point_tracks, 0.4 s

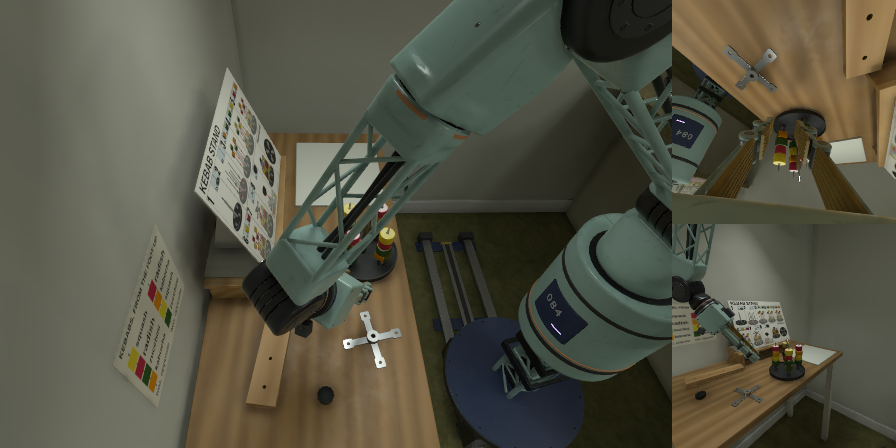R 35 128 860, 32 10 94, -82 -47 33, 44. Base. Camera 874, 5 -64 -77
0: (333.5, 284.6, 0.747)
1: (363.6, 289.7, 0.850)
2: (339.2, 274.5, 0.871)
base: (0.000, 0.000, 0.000)

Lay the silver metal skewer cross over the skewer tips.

0: (358.4, 287.2, 0.744)
1: (376.5, 307.8, 0.843)
2: (351.2, 292.7, 0.863)
